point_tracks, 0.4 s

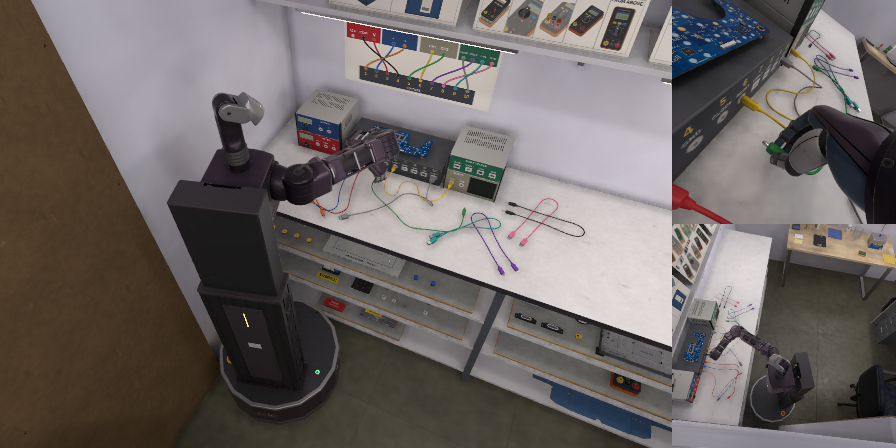R 165 -190 1843, -1 47 88, 88 42 -21, 7, tips 13 29 104, 18 50 105, 3 48 106, -11 43 103, -23 44 92. Base. Camera 2125, -3 -65 -76
0: (379.6, 156.7, 1.737)
1: (373.6, 173.4, 1.846)
2: (379.8, 176.2, 1.840)
3: (0.013, 0.029, 0.104)
4: (0.018, 0.050, 0.105)
5: (0.003, 0.048, 0.106)
6: (-0.011, 0.043, 0.103)
7: (-0.023, 0.044, 0.092)
base: (0.000, 0.000, 0.000)

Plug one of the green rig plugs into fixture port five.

0: (381.7, 152.5, 1.752)
1: (376.5, 169.4, 1.861)
2: (381.1, 171.4, 1.856)
3: (0.016, 0.053, 0.094)
4: (0.017, 0.036, 0.100)
5: (0.004, 0.040, 0.102)
6: (-0.010, 0.042, 0.102)
7: (-0.023, 0.045, 0.092)
